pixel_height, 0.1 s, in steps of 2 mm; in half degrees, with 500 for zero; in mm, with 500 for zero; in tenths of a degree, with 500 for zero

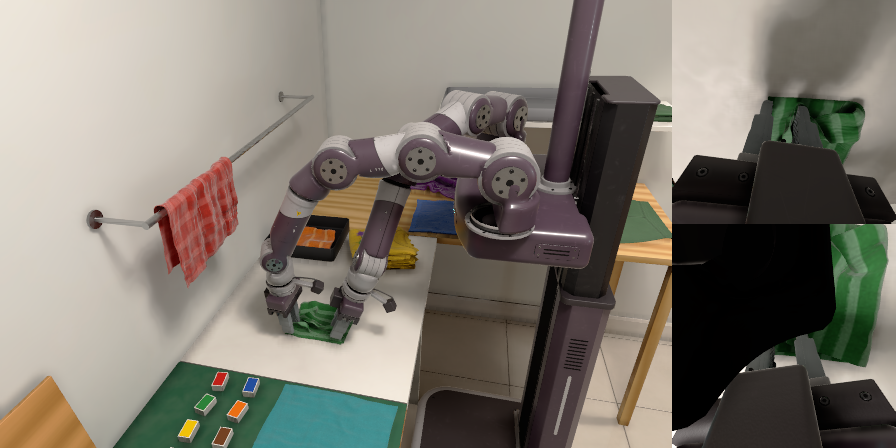R -35 777 898, -37 92 10, 4 -10 99, 26. L -152 779 926, 6 99 13, 36 -14 92, 26. Base. Camera 1565, -2 48 88, 100 5 0

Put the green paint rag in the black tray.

R335329394497500500500 L289324393496500502500 B500500500
